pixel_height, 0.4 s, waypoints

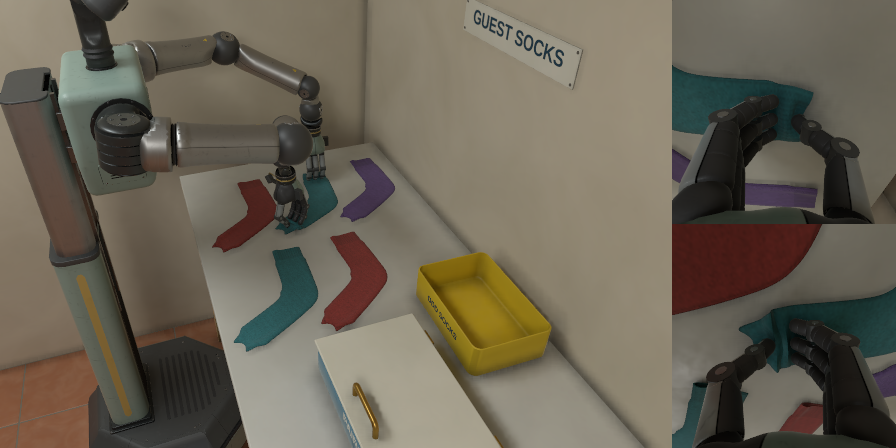R -143 997 1409, 5 100 4, 66 -6 75, 17, tips 0 -19 144, 23 15 147, 0 15 147, -23 15 147. L -83 996 1687, 1 100 -7, -24 7 97, 15, tips 0 18 145, 23 -15 147, 0 -15 147, -23 -15 147. Base. Camera 1017, 0 58 81, 100 1 0

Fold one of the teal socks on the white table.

R292219018500500500487t500506500i500492500m500492500r500492500 L313174018499500500487t500495501i500508500m500508500r500508500 B500501500
